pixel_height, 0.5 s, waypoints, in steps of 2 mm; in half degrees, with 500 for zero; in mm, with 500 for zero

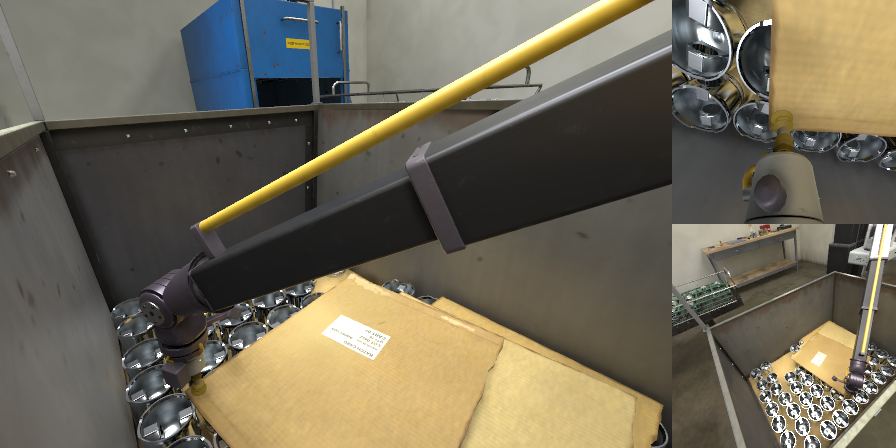R -254 453 379, -2 100 3, 94 2 -34, 0. Camera 783, -2 38 92, 100 4 0

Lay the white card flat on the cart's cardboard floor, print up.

R177394160503475506500
